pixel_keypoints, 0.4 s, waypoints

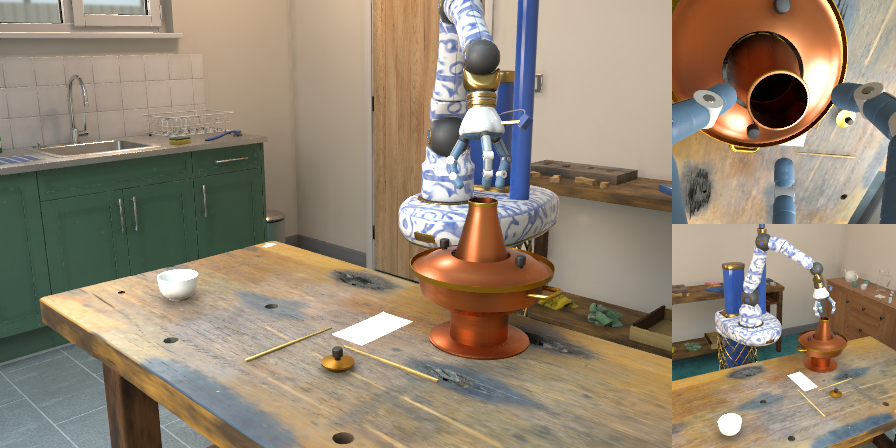R 296 -86 1400, 0 100 0, -87 0 -49, 77, tips 0 -47 146, 41 23 147, -40 23 146. Base. Camera 1363, -2 -97 -24

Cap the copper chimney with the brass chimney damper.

R615341494628431474600424488t500518501i486492500m514492501 B500500500
